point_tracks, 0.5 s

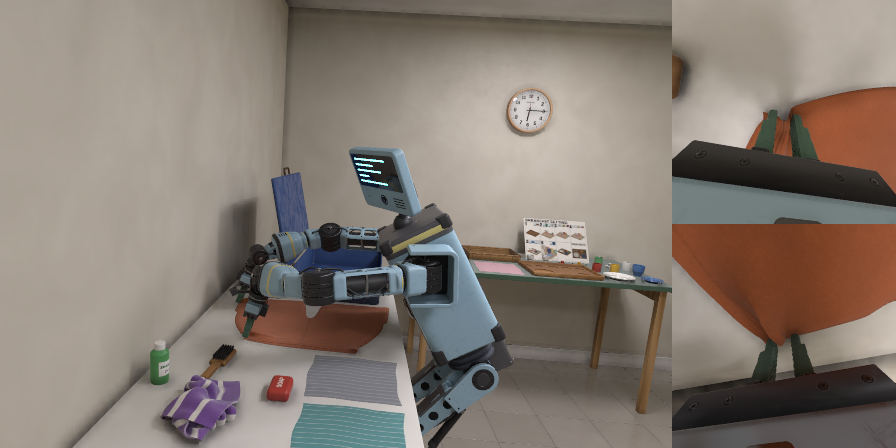R -402 312 1990, -40 90 18, -7 16 -98, 20. L -307 373 1643, -32 93 16, 5 -16 99, 20. Base. Camera 662, 6 -99 -16
0: (249.5, 272.4, 1.969)
1: (240.1, 296.1, 2.010)
2: (237.6, 299.2, 1.970)
10: (255.9, 299.5, 1.624)
11: (247.3, 328.9, 1.663)
12: (244.6, 333.3, 1.624)
base: (0.000, 0.000, 0.000)

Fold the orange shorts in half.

0: (248.9, 273.7, 1.963)
1: (239.0, 298.1, 1.996)
2: (237.4, 300.1, 1.971)
10: (256.1, 299.6, 1.631)
11: (247.2, 329.6, 1.664)
12: (245.5, 332.5, 1.639)
